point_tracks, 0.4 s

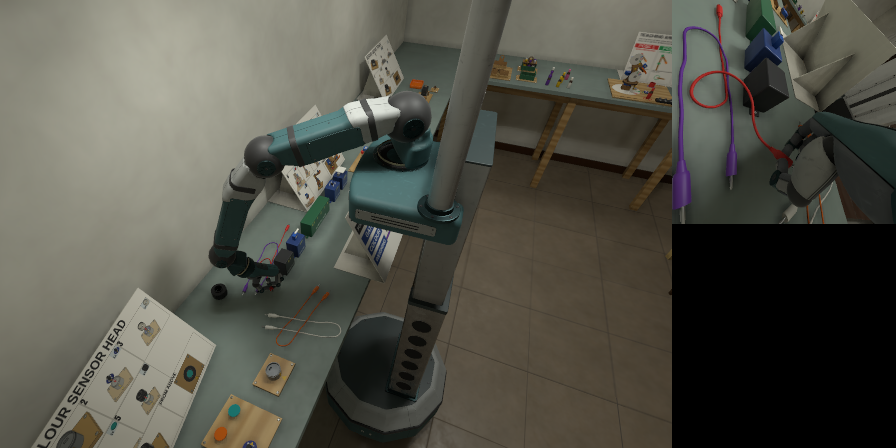R -215 221 1222, 9 83 54, 90 -30 31, 0, tips 18 37 105, 19 57 107, 6 45 63. Base. Camera 1043, 0 -72 -70
0: (263.4, 261.5, 1.157)
1: (267.5, 290.6, 1.219)
2: (273.3, 288.5, 1.225)
3: (0.018, 0.037, 0.105)
4: (0.019, 0.057, 0.107)
5: (0.006, 0.045, 0.063)
base: (0.000, 0.000, 0.000)

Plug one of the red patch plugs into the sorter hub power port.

0: (266.7, 270.5, 1.166)
1: (270.9, 298.8, 1.229)
2: (276.5, 296.5, 1.236)
3: (0.020, 0.054, 0.096)
4: (0.024, 0.037, 0.091)
